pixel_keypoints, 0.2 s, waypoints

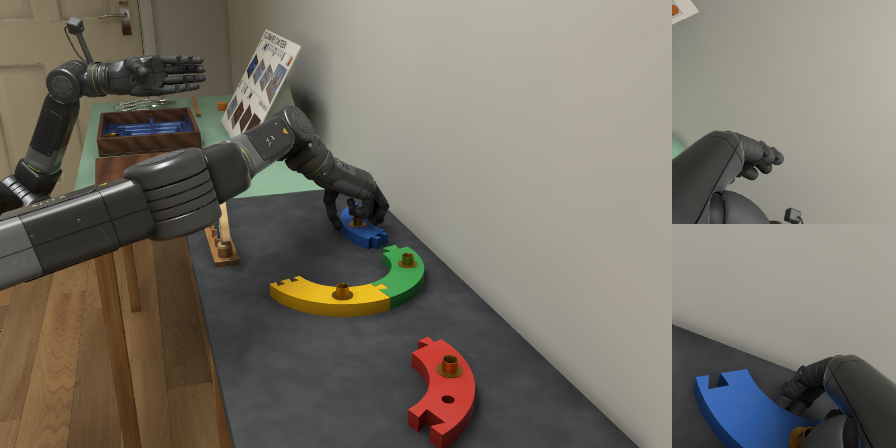R 33 -6 1168, 7 82 57, 99 -12 6, 45, tips 15 17 124, 23 77 125, 6 78 125, -10 40 62, -21 39 56. L -300 -285 1186, 72 17 -67, -69 29 -66, 96, tips 15 12 123, 21 -106 124, 4 -106 125, -13 -107 122, -28 -104 102. Camera 1255, 0 -93 -38

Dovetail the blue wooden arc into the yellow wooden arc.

R514406500503496500531491499t502521496i499488498m500489498r500500497l500500498 L302265500308272500362260500
